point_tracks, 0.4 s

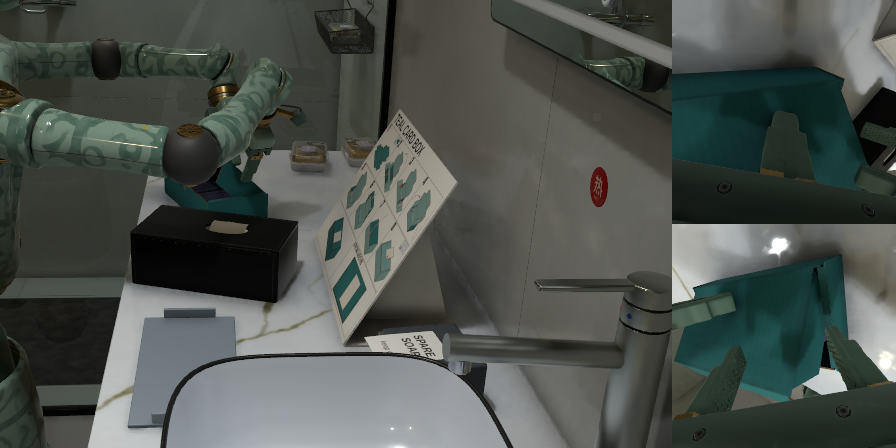R -191 -126 1725, -32 60 73, 40 78 -47, 75. L -211 -135 1833, 18 97 -14, 35 -20 -91, 0. Base. Camera 658, 5 -93 -37
0: (253.7, 116.8, 1.637)
1: (230.1, 141.3, 1.747)
2: (246.9, 177.2, 1.702)
10: (225.0, 104.0, 1.850)
11: (235.3, 157.3, 1.823)
12: (232.9, 159.9, 1.842)
base: (0.000, 0.000, 0.000)

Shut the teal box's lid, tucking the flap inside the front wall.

0: (251.5, 117.9, 1.638)
1: (229.3, 142.3, 1.749)
2: (243.8, 178.4, 1.702)
10: (224.8, 105.3, 1.851)
11: (234.8, 158.7, 1.824)
12: (232.4, 161.2, 1.843)
